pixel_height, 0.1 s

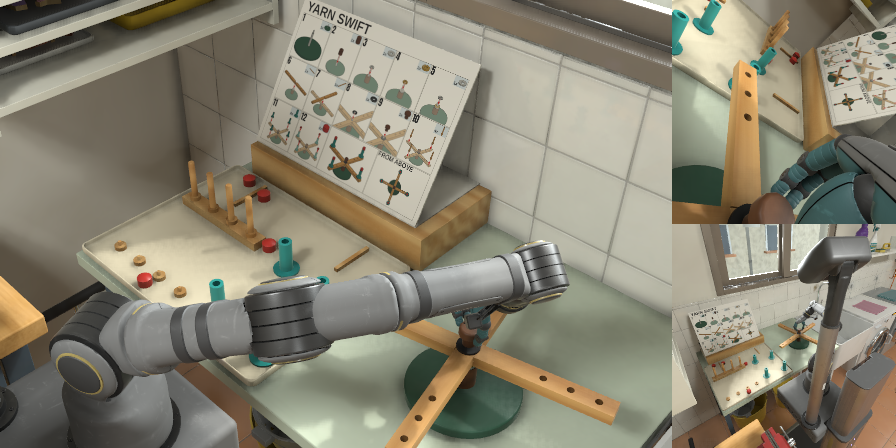R 191 855 867, 0 100 0, -37 0 93, 33, tips 13 16 104, 17 62 106, 3 62 105. Base. Camera 991, 0 61 79, 100 0 0

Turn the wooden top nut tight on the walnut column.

R469328136500499500481t500502500i500495500m500494500 B500500500
